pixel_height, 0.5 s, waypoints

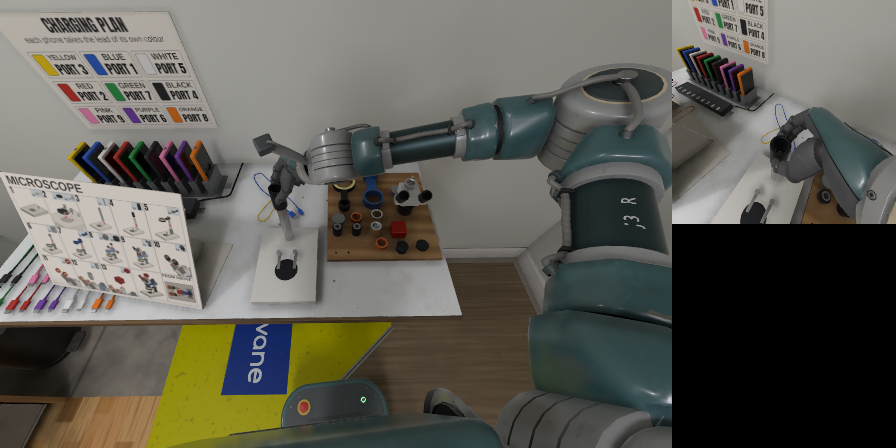R -132 422 391, -49 87 -9, -19 0 98, 27, tips 15 26 124, 24 68 125, 7 68 125, -10 42 56, -22 42 51. Base. Head -6 55. Camera 638, 0 81 58, 100 1 0

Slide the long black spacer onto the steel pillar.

R283210147500501503485t502517495i498490497m499491497r500501500l501499500 B500500500
